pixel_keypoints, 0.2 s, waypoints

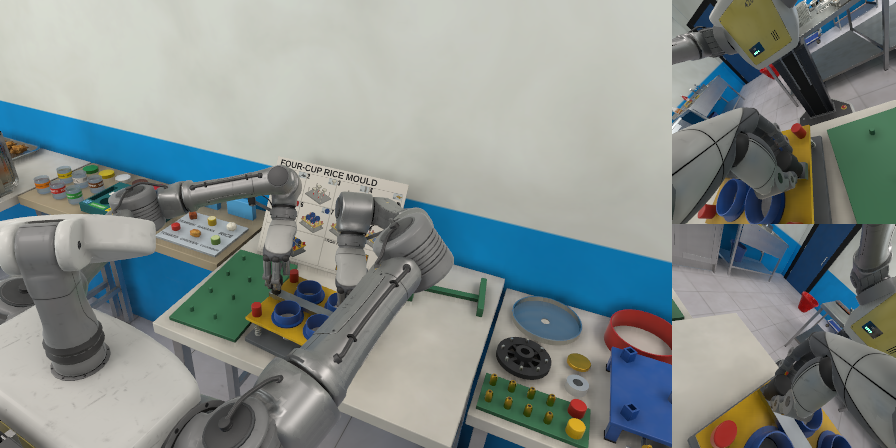R 43 199 1130, -2 86 51, -7 51 -86, 26, tips 15 29 134, 26 71 136, 6 70 135, -11 47 60. L -149 135 1226, -1 86 51, 6 -51 86, 26, tips 15 -29 134, 26 -71 135, 6 -72 136, -11 -47 60. Base. Camera 893, 3 -85 -52

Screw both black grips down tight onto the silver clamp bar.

R520566500518622495518636506t501519495i498490497m500494497r500499500 L437519499440575495437586505t500483495i499508498m500508497r500501500 B500500500
